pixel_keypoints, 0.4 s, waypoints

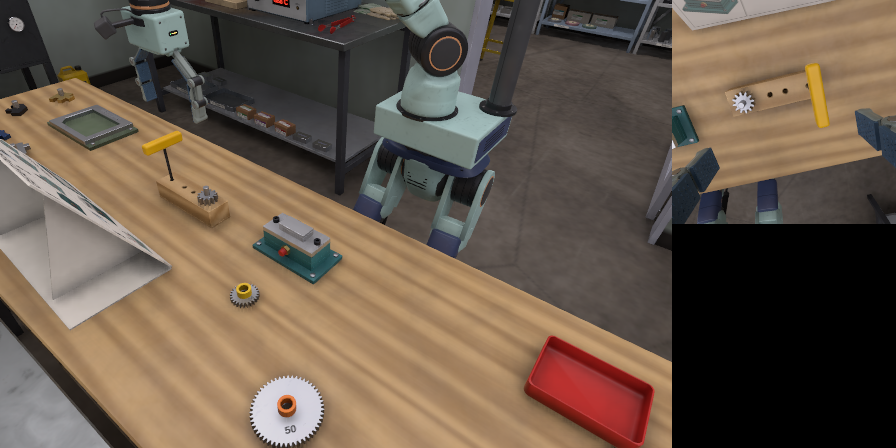R -315 -223 852, -2 76 65, -81 -39 44, 138. Base. Camera 596, 3 -78 -63

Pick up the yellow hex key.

R308218533347327526301295529 B500500500
